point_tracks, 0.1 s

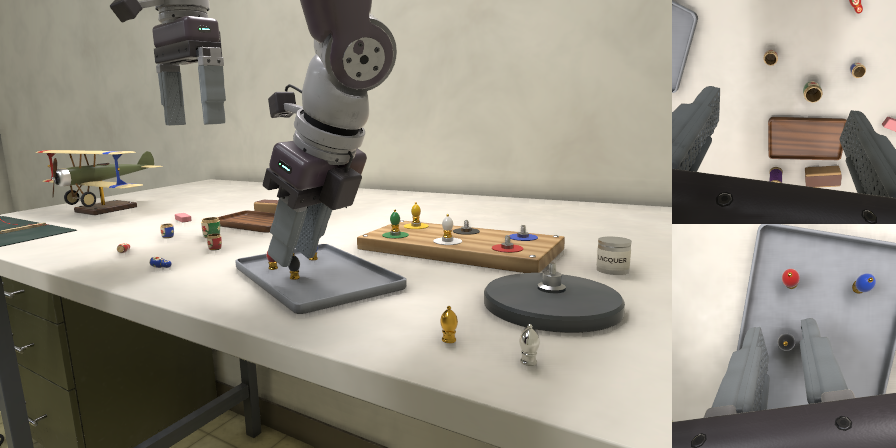R -47 26 580, -28 83 48, 66 -20 73, 28. L -197 -150 722, 4 98 21, -71 -12 70, 94. Camera 188, -4 -98 -21
0: (322.0, 149.4, 0.522)
1: (276.6, 251.2, 0.563)
2: (307.6, 241.3, 0.598)
10: (183.4, 23.4, 0.697)
11: (172.4, 116.0, 0.762)
12: (215.0, 113.9, 0.683)

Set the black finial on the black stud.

0: (322.3, 163.3, 0.525)
1: (277.3, 263.5, 0.566)
2: (308.1, 253.0, 0.601)
10: (183.5, 23.5, 0.697)
11: (172.5, 116.0, 0.762)
12: (215.1, 114.0, 0.683)
